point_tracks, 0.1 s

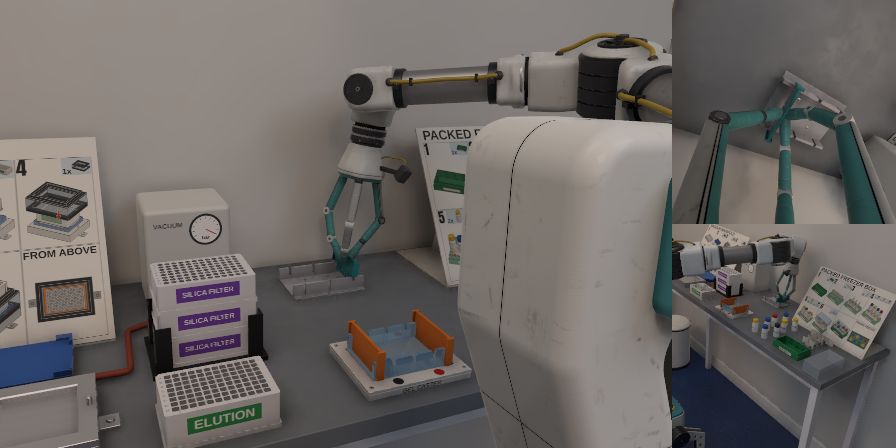R 16 58 1018, -18 96 23, -90 -6 -43, 0, tips 0 -8 198, 4 4 198, -4 4 198. Camera 413, 4 -95 -30
0: (356.6, 190.3, 0.990)
1: (349.1, 255.5, 1.022)
2: (338.9, 255.1, 1.013)
3: (0.000, -0.008, 0.198)
4: (0.004, 0.004, 0.198)
5: (-0.004, 0.004, 0.198)

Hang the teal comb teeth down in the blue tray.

0: (360.4, 172.3, 0.973)
1: (353.9, 239.2, 1.006)
2: (341.4, 238.5, 0.996)
3: (0.000, 0.006, 0.193)
4: (-0.007, -0.007, 0.192)
5: (0.007, -0.007, 0.192)
